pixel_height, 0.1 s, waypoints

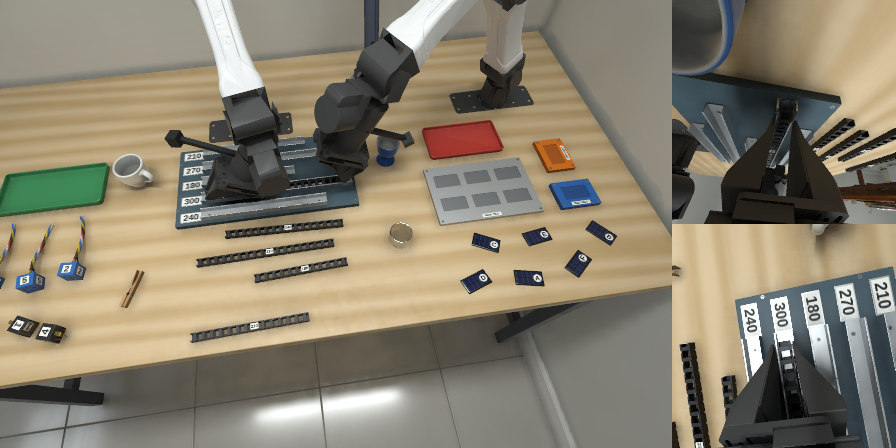R -268 624 413, -51 86 -8, -15 1 99, 21. L 10 625 454, -44 89 -9, 14 -3 -99, 20. Camera 664, -1 88 47, 100 1 0

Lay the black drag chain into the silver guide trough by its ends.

R209192040500500500510 L344174040500500500510
